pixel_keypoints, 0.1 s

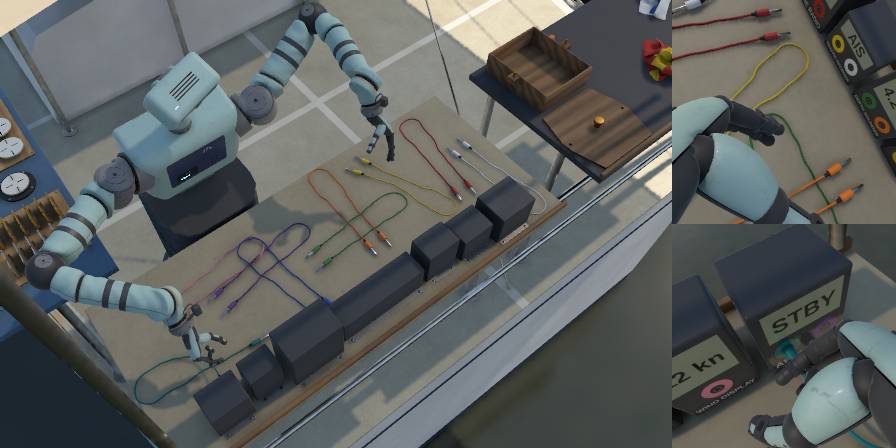R -293 325 1617, 76 21 62, -17 98 -13, 18, tips 13 18 104, 13 62 105, 6 36 63. L 127 -199 1798, -16 99 -3, -67 -14 -73, 81, tips 13 10 103, 18 -89 104, 3 -90 105. Base. Camera 1628, -3 -54 -84

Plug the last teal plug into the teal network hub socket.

R348680503390670508388697504t500500500i500500500m500500499 L550333500 B500500500
